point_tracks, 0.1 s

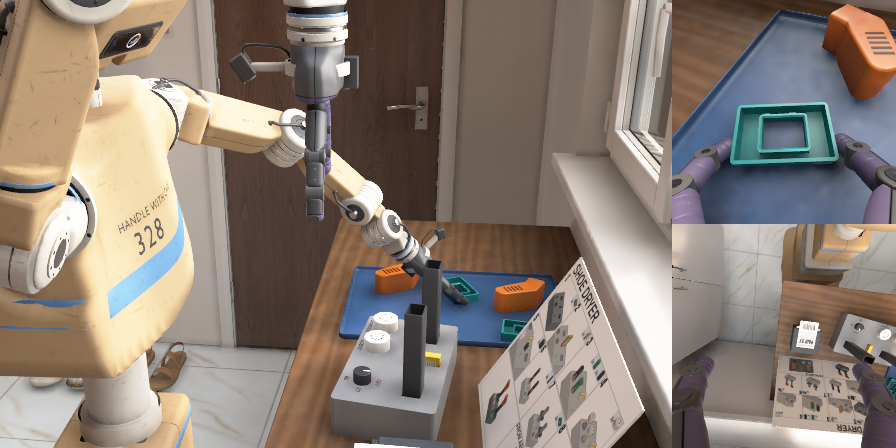R -17 -43 805, 1 93 38, 5 -38 93, 126, tips 0 -74 146, 0 74 147. L 255 144 1682, 68 57 46, 30 35 -89, 89, tips 0 53 146, 0 -53 146. Base. Camera 1626, -1 -93 -38
0: (317.0, 68.8, 0.760)
1: (314.1, 207.0, 0.737)
2: (323.1, 161.7, 0.872)
3: (0.000, -0.074, 0.146)
4: (0.000, 0.074, 0.147)
10: (415.9, 258.5, 1.627)
11: (461.4, 299.0, 1.634)
12: (439.7, 277.8, 1.731)
13: (0.000, 0.053, 0.146)
14: (0.000, -0.053, 0.146)
base: (0.000, 0.000, 0.000)

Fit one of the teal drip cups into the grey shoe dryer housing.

0: (317.3, 69.1, 0.760)
1: (314.4, 207.3, 0.737)
2: (323.3, 161.8, 0.872)
10: (415.9, 258.4, 1.627)
11: (459.5, 297.1, 1.642)
12: (441.4, 279.4, 1.723)
13: (0.000, 0.035, 0.147)
14: (0.000, -0.018, 0.143)
